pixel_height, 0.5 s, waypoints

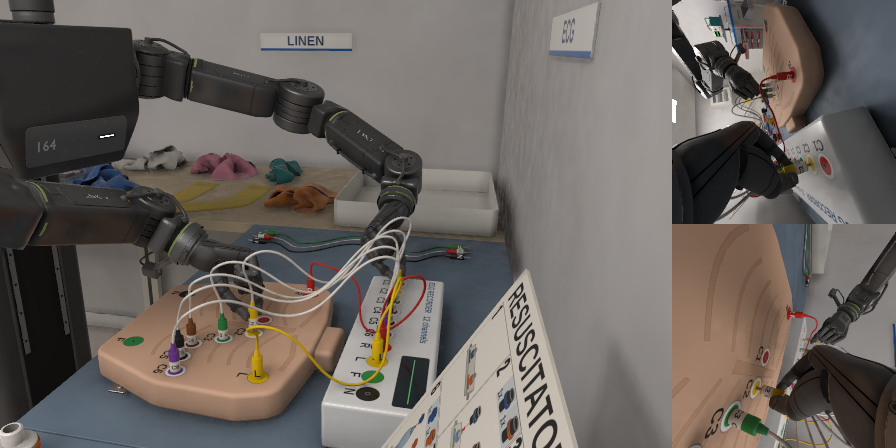R -119 356 717, 46 65 -61, 79 2 61, 1, tips 14 30 105, 13 49 106, 6 37 54, -8 36 48, -18 35 44. L 95 337 817, 36 62 -69, 89 -1 45, 1, tips 13 -29 104, 13 -49 106, 6 -37 54, -8 -36 48, -18 -34 44. Base. Camera 431, 0 30 95, 100 0 0

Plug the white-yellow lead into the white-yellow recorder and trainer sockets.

R250315067500500501499t505532483i507469482m500501499r500500499l500500500 L396275087500500500499t505470486i506530483m500500499r500500499l500499500 B500500500
